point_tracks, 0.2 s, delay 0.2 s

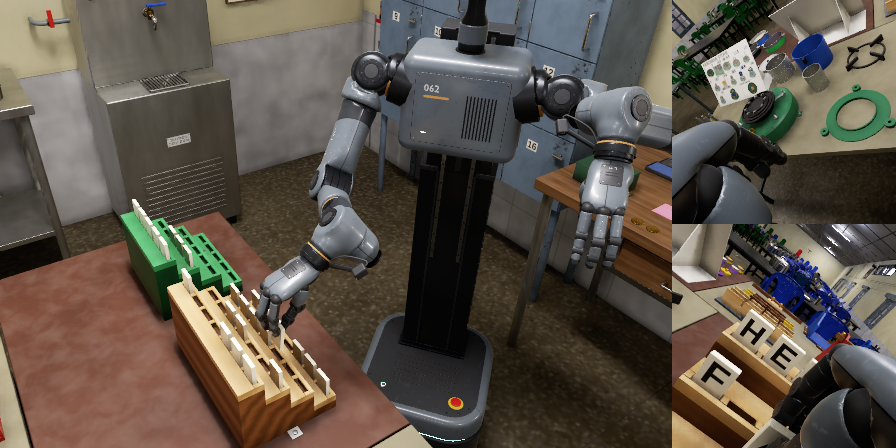R -109 195 1116, -23 88 41, -79 7 -60, 2, tips 16 37 123, 24 55 125, 6 55 124, -13 40 61. L 423 24 1002, -1 83 56, 32 -53 79, 96, tips 17 13 122, 29 -106 123, 6 -107 125, -18 -107 121. Camera 954, 1 -83 -56
0: (289.9, 272.2, 1.067)
1: (282.3, 324.7, 1.123)
2: (272.6, 326.8, 1.110)
3: (0.016, 0.037, 0.123)
4: (0.024, 0.055, 0.125)
5: (0.006, 0.055, 0.124)
6: (-0.013, 0.040, 0.061)
10: (601.5, 175.9, 0.935)
11: (582.2, 219.5, 1.048)
12: (583.2, 256.7, 0.956)
13: (0.017, 0.013, 0.122)
14: (0.029, -0.106, 0.123)
15: (0.006, -0.107, 0.125)
16: (-0.018, -0.107, 0.121)

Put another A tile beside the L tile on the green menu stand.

0: (259.9, 241.6, 1.120)
1: (254.4, 293.4, 1.175)
2: (245.5, 294.9, 1.163)
3: (0.022, 0.072, 0.104)
4: (0.022, 0.035, 0.116)
5: (0.006, 0.040, 0.115)
6: (-0.013, 0.041, 0.058)
10: (600.8, 175.5, 0.935)
11: (581.7, 219.2, 1.048)
12: (582.7, 256.4, 0.956)
